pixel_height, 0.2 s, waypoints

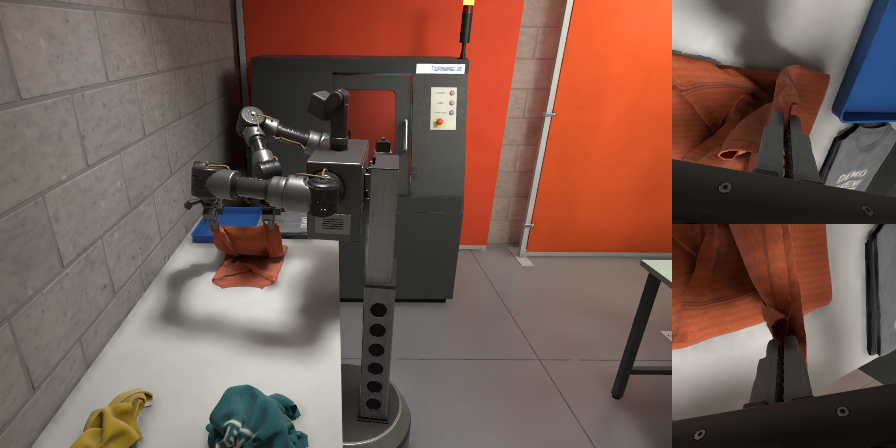R -258 731 1713, 0 92 40, 0 -40 92, 3. L -488 731 1715, 0 92 40, 0 -40 92, 4. Base. Camera 934, 0 39 92, 100 -1 0

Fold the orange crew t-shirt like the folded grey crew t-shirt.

R273223203500505500497 L219222202500503500496 B500500516
